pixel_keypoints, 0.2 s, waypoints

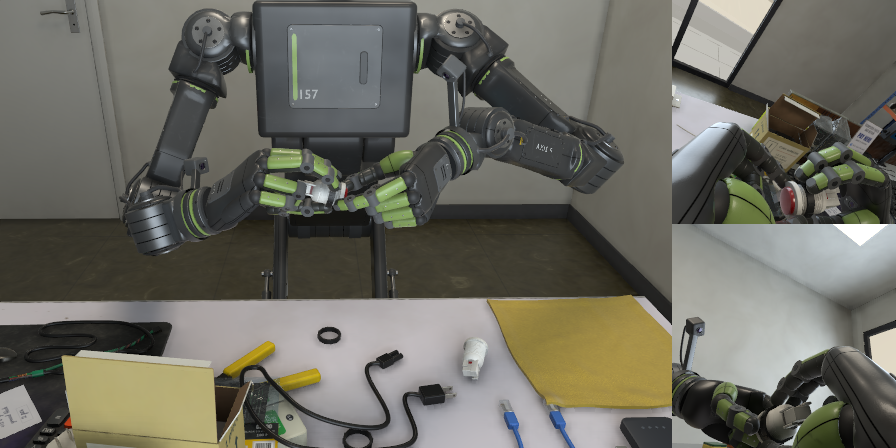R -13 -38 698, 97 20 13, 23 -64 -73, 30, tips 15 24 125, 24 69 125, 6 69 126, -10 40 66, -22 39 60. L 10 -34 699, -96 28 10, -4 -46 89, 15, tips 15 -25 124, 15 -66 125, 7 -45 63, -10 -43 56, -22 -42 51. Camera 499, 1 -91 -42

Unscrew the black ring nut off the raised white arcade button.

R389420500485470484492434516t501514496i499496499m500494497r500500498l501500498 L608431469509450485508468510t502476492i504524491r500500500l500500500
